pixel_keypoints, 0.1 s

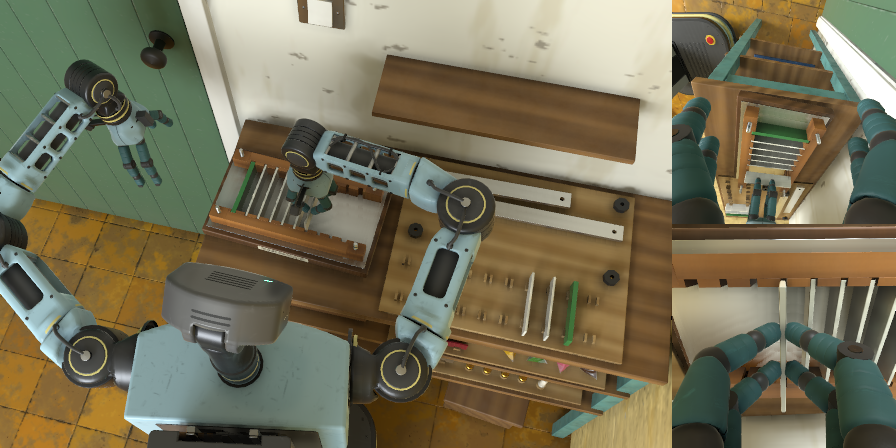R -47 -47 1475, 3 42 91, -96 -25 15, 0, tips 19 -9 130, 19 7 131, -19 7 130, -19 -9 130. L -357 -143 1433, 27 43 86, 7 -90 43, 112, tips 19 66 131, 19 -66 131, -19 -66 131, -19 66 131. Base. Camera 1409, -3 -43 -90

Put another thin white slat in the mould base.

R472424504483469504470464504t500507497i500488494m500489494r500511495 L287339500324347500312433500
